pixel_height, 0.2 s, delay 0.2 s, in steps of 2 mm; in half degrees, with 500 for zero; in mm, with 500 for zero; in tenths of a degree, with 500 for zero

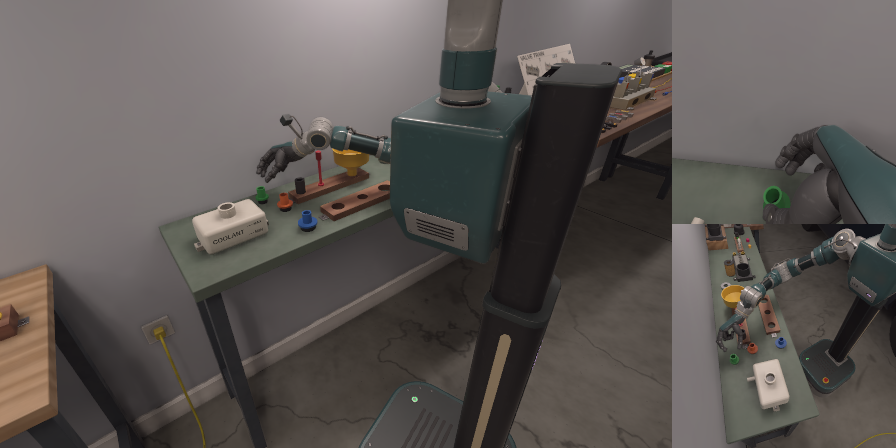R -246 478 1046, -62 70 -35, -49 0 87, 41, tips 15 19 124, 24 74 125, 6 74 125, -10 41 66, -21 39 60. Base. Camera 1389, -3 54 84, 100 6 0

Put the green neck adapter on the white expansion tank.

R264176452500500500501t500500500i500500500m500500500r500500500l501500500 B500500500
